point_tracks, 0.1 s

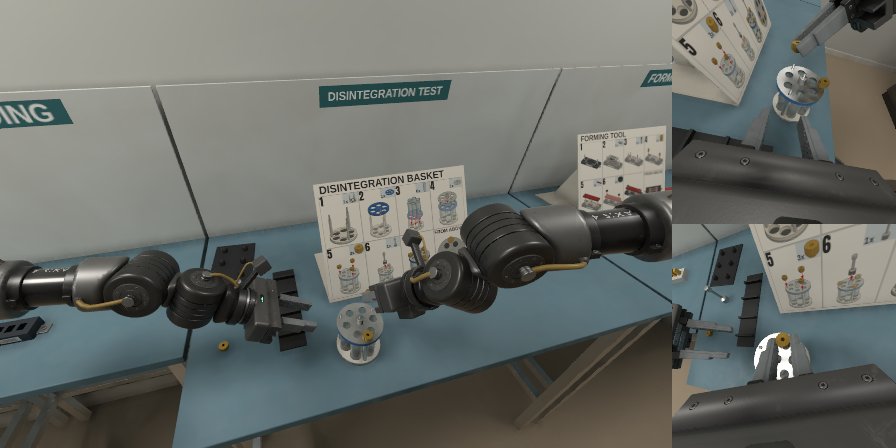R 75 143 557, -45 30 84, 85 -13 51, 18. L -58 184 554, 81 31 50, 27 57 -78, 40. Base. Camera 585, 0 -80 -59
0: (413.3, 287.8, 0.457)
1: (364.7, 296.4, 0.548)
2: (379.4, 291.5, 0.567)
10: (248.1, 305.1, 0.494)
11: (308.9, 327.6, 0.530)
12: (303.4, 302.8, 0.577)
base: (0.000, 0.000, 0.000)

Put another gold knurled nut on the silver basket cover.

0: (421.5, 300.4, 0.461)
1: (371.4, 298.6, 0.555)
2: (378.3, 294.1, 0.566)
10: (248.4, 305.1, 0.494)
11: (309.1, 327.5, 0.531)
12: (303.6, 302.8, 0.577)
